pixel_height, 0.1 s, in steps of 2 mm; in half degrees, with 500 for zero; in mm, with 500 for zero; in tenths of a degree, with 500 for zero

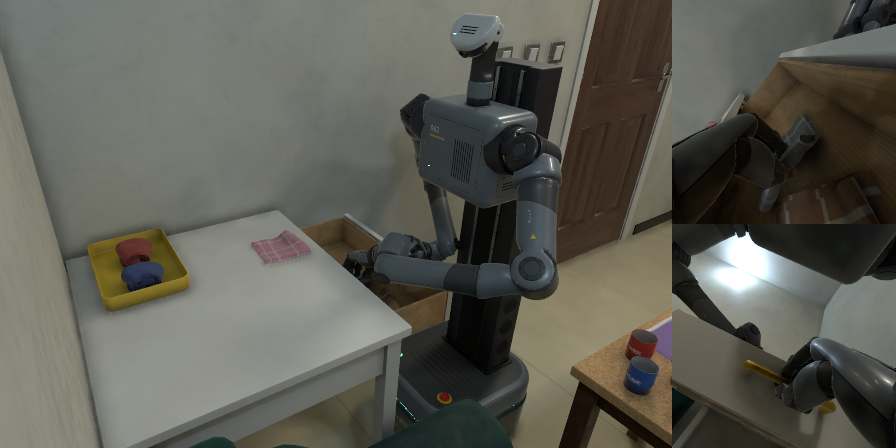R 202 782 1286, -67 18 -72, -17 -98 -9, 0, tips 17 45 121, 24 54 124, 6 47 123, -13 47 120. L 65 794 1184, -26 96 5, 50 18 -85, 1, tips 17 -39 124, 24 -57 125, 6 -57 125, -13 -57 122. Base. Camera 1477, 0 46 89, 100 0 0

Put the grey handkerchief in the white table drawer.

R400258348500500500500t504525487i499484492m500494497r500498499 L357281343500500500532t500518500i502485499m500486499r499490499 B500500500
